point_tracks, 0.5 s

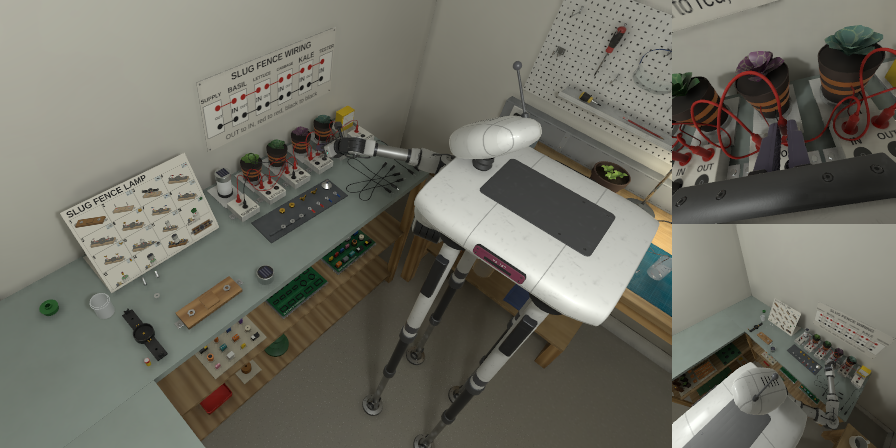R -65 -326 1906, -65 -12 75, 69 -50 52, 10. Base. Camera 2166, 9 -65 -76
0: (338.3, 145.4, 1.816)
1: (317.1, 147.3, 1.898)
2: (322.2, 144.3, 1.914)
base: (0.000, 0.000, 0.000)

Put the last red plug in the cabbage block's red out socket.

0: (338.0, 147.9, 1.825)
1: (317.9, 149.5, 1.910)
2: (321.2, 147.6, 1.921)
